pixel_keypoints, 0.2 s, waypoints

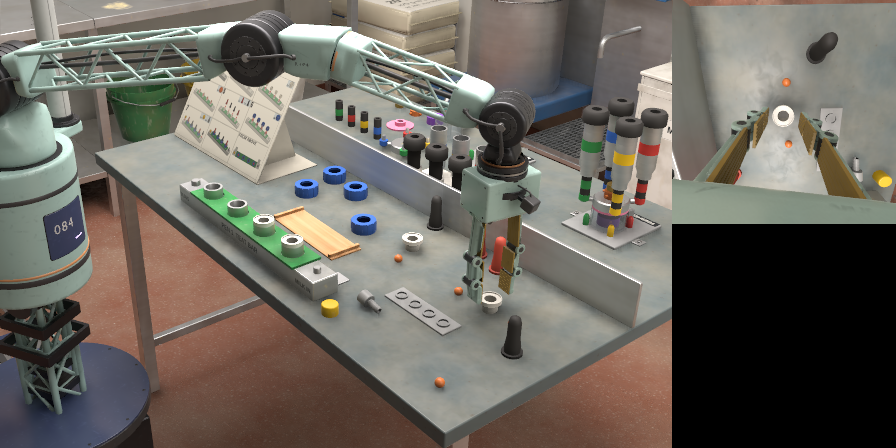R 296 115 1646, 0 88 47, -88 22 -41, 61. Base. Camera 939, 0 -88 -47

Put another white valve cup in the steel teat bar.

R658513504 B500500500
